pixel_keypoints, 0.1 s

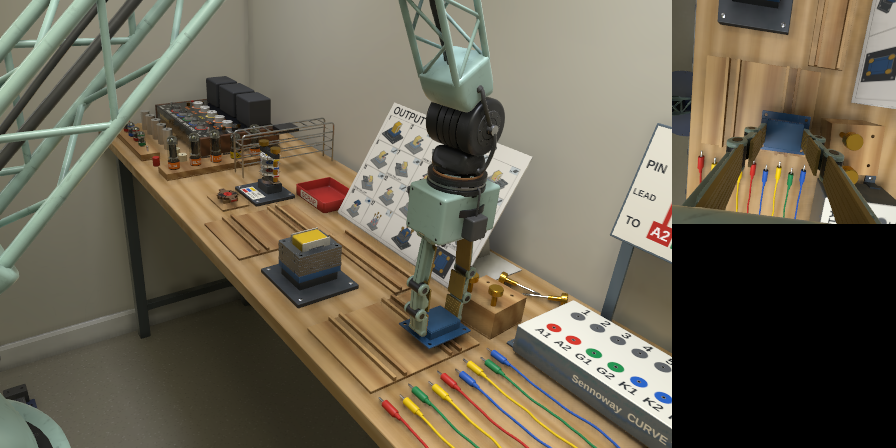R 173 152 1017, -5 89 45, 83 -22 52, 67. Camera 639, 5 -89 -45

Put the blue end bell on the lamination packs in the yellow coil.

R596511502570613503605593500
